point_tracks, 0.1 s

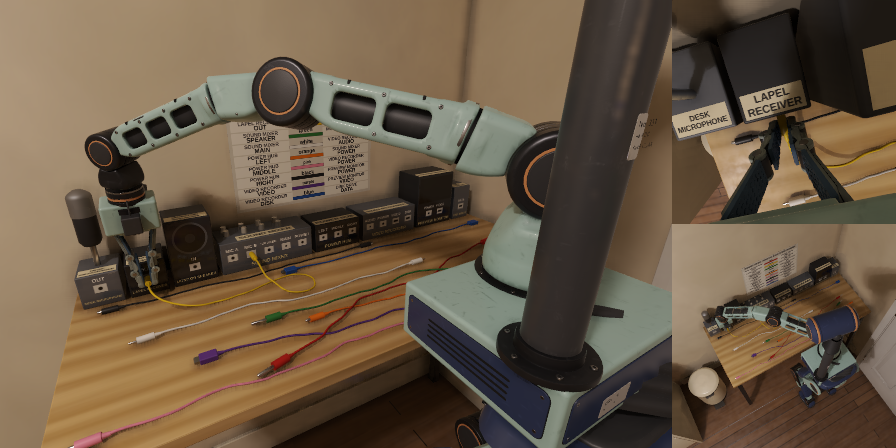R -405 111 782, -5 88 48, 88 -19 43, 12. Base. Camera 437, -2 -93 -36
0: (133.4, 225.8, 0.724)
1: (137.4, 276.6, 0.775)
2: (153.8, 272.9, 0.789)
base: (0.000, 0.000, 0.000)

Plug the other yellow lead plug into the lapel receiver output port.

0: (133.8, 223.9, 0.733)
1: (140.3, 272.8, 0.788)
2: (150.5, 270.6, 0.797)
